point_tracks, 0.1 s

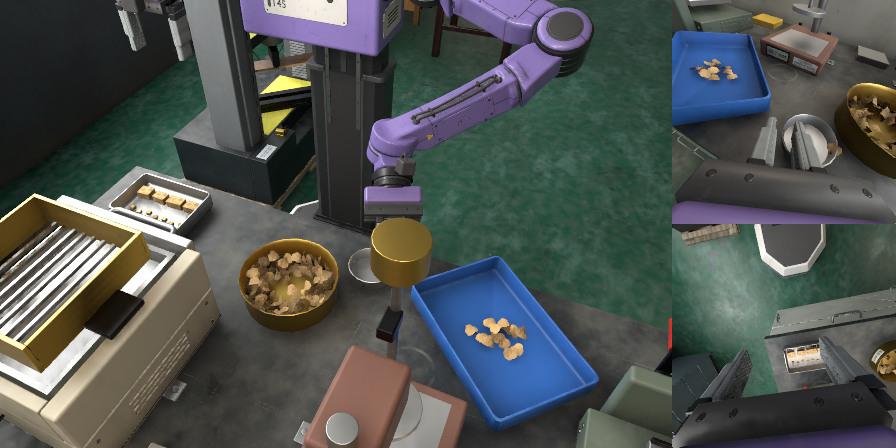R -314 -319 938, 3 71 70, 91 28 -32, 94. L 94 61 849, -2 96 -28, -100 0 6, 24. Camera 668, -3 -71 -70
0: (140.7, -24.6, 0.854)
1: (134.9, 40.0, 0.956)
2: (185.7, 50.8, 0.920)
10: (391.5, 191.2, 0.883)
11: (379.1, 260.7, 0.851)
12: (406.1, 260.8, 0.848)

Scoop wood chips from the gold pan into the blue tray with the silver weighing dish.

0: (140.7, -24.5, 0.854)
1: (135.0, 40.1, 0.956)
2: (185.8, 50.9, 0.920)
10: (374.9, 189.0, 0.887)
11: (379.8, 259.3, 0.853)
12: (405.3, 254.0, 0.859)
